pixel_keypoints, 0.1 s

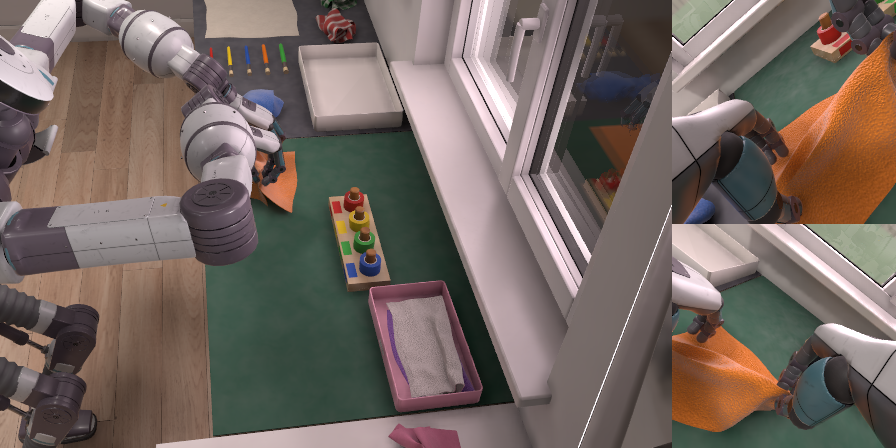R -183 -115 1838, -5 72 69, 96 -15 23, 0, tips 21 52 152, 29 70 154, 6 69 153. L -208 -191 2014, -3 69 72, -100 2 -7, 57, tips 21 -19 153, 30 -97 154, 6 -97 154. Base. Camera 1287, 4 -72 -69

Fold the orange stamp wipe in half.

R422367500t502511496i500492497m500498499 L418340503405394502437394503t500500500i500500500m500500500 B500500500
